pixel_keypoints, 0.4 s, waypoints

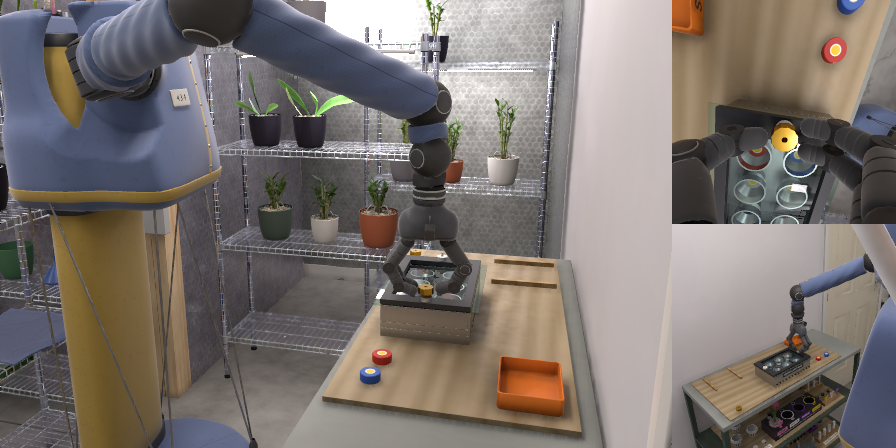R 173 132 1221, 1 97 26, -99 -4 17, 33, tips 0 -29 159, 15 27 160, -15 27 160. Base. Camera 551, -1 -97 -26

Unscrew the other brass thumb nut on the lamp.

R590512499597607488580596511t500499500i500500500m500500499 B500500500
